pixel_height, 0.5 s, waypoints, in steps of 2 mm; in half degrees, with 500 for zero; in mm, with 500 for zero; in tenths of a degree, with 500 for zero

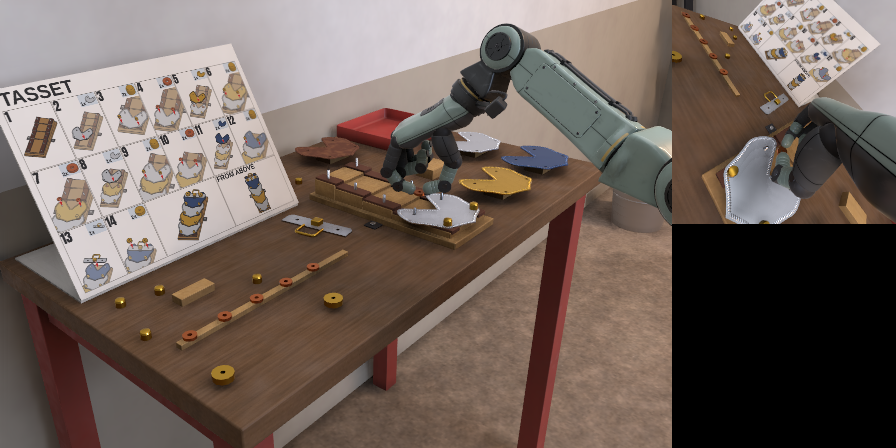R 129 424 991, 0 100 0, -97 0 25, 3, tips 23 39 129, 25 69 131, 8 54 78, -13 50 69. Base. Camera 1277, 0 43 90, 100 1 0

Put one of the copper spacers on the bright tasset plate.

R439188423500493499497t500505498i501496498m500500500r500500500 B500500500
